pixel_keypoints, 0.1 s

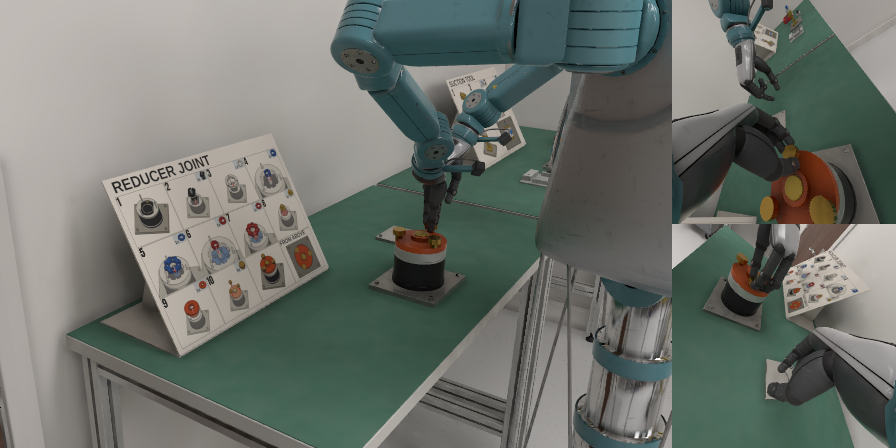R 237 -56 1527, -2 94 35, -88 15 -45, 10, tips 16 29 124, 15 65 126, 7 43 74. L 188 -4 1341, -4 93 35, -12 35 -93, 17, tips 15 -31 124, 24 -63 125, 7 -62 124. Base. Camera 589, 3 -93 -36

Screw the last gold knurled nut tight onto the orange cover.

R608384500610459501597463499t500499500i500501499m500500500 L599407500591497507596492495t501484495i499507498m500507497 B500500500
